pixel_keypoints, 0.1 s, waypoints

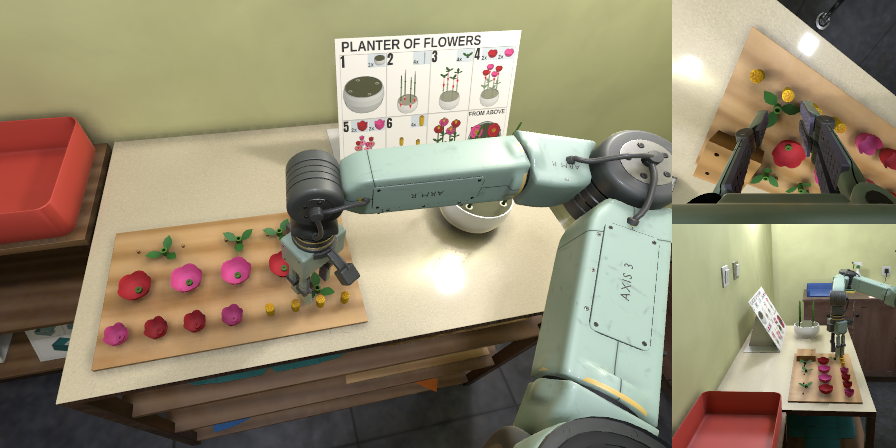R -40 100 628, -6 58 81, -73 53 -43, 41. Base. Camera 629, 6 -58 -81

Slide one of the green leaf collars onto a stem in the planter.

R477535518 B500500500
